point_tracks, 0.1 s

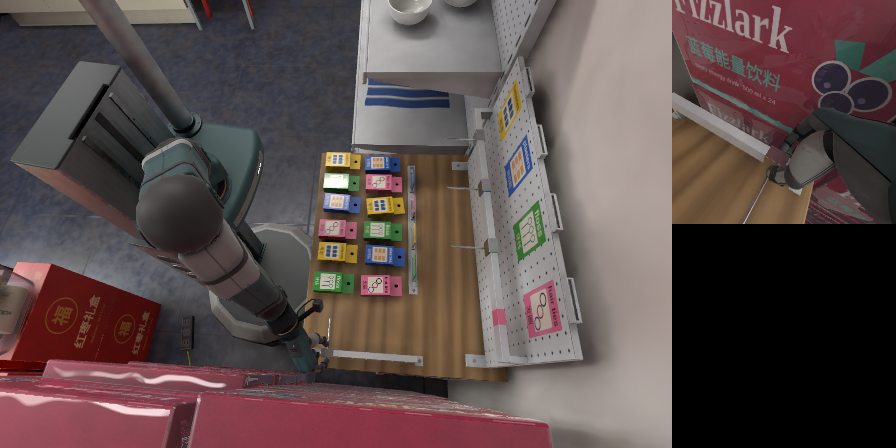R -27 322 870, 49 25 83, 1 96 -29, 14, tips 15 26 124, 15 67 125, 7 44 74. Base. Camera 981, -7 -41 -91
0: (296.3, 354.9, 0.770)
1: (324.2, 344.7, 0.875)
2: (324.2, 359.1, 0.865)
3: (0.015, 0.026, 0.124)
4: (0.015, 0.067, 0.125)
5: (0.007, 0.044, 0.074)
base: (0.000, 0.000, 0.000)

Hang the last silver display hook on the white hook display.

0: (296.5, 355.2, 0.773)
1: (324.5, 345.9, 0.877)
2: (324.5, 358.2, 0.869)
3: (0.015, 0.030, 0.124)
4: (0.015, 0.063, 0.125)
